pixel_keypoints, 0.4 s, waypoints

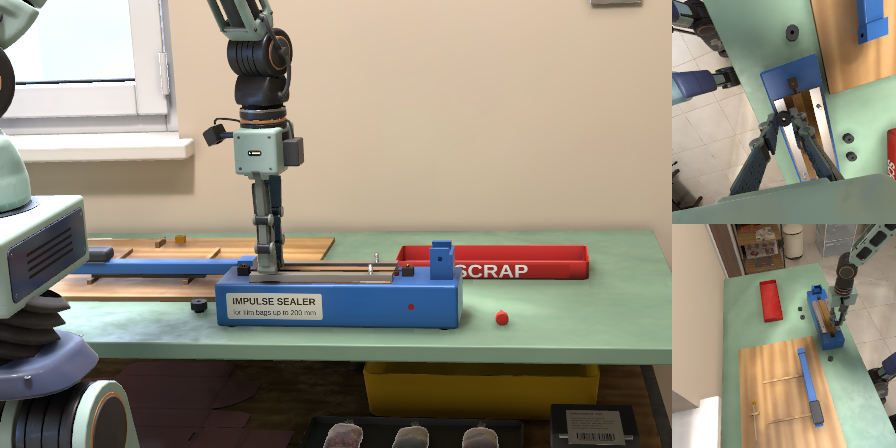R -91 44 1559, 4 97 23, 22 -23 95, 22. Base. Camera 504, -5 -97 -23

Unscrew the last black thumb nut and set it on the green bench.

R430417499442547504427541495 B500500500
